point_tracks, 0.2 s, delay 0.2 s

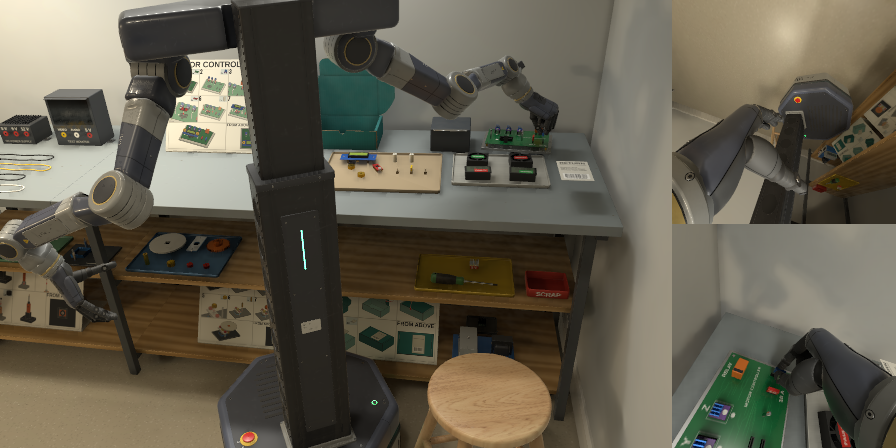R 623 -278 1787, 20 74 65, 90 12 -41, 0, tips 16 38 124, 16 54 125, 6 45 63, -10 43 56, -22 41 51. L -527 155 1395, 79 3 62, 2 -100 3, 96, tips 15 12 123, 21 -106 124, 4 -106 125, -13 -107 122, -28 -104 102. Base. Camera 1545, -6 -87 -50
0: (544.1, 95.2, 1.709)
1: (539.4, 130.1, 1.791)
2: (546.4, 130.4, 1.783)
3: (0.016, 0.038, 0.124)
4: (0.016, 0.054, 0.125)
5: (0.006, 0.045, 0.063)
6: (-0.010, 0.043, 0.056)
7: (-0.022, 0.041, 0.051)
10: (54.3, 291.0, 1.321)
11: (110.3, 264.3, 1.396)
12: (108.8, 314.0, 1.393)
13: (0.015, 0.012, 0.123)
14: (0.021, -0.106, 0.124)
15: (0.004, -0.106, 0.125)
16: (-0.013, -0.107, 0.122)
17: (-0.028, -0.104, 0.102)
base: (0.000, 0.000, 0.000)

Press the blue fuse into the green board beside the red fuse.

0: (544.5, 97.1, 1.709)
1: (539.4, 131.7, 1.792)
2: (546.6, 131.7, 1.785)
3: (0.016, 0.047, 0.121)
4: (0.018, 0.045, 0.121)
6: (-0.011, 0.043, 0.056)
7: (-0.021, 0.041, 0.051)
10: (54.3, 291.1, 1.321)
11: (110.3, 264.4, 1.396)
12: (108.7, 314.1, 1.393)
